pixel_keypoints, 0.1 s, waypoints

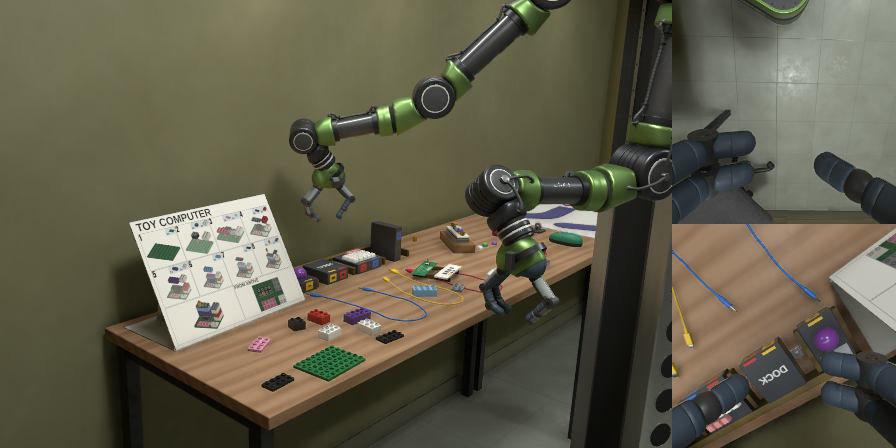R -22 -15 1885, -2 97 26, -94 7 -33, 48, tips 0 -32 133, 12 33 134, -12 33 134. L 323 171 1259, -2 97 25, 69 19 -70, 38, tips 0 29 130, 12 -27 131, -12 -27 131. Base. Camera 672, 2 -97 -26

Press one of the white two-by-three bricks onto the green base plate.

R492425500502489499480492501t500501497i500498496m500498496 L666534538669632540652621536t500492500i500507500m500507500 B500500500
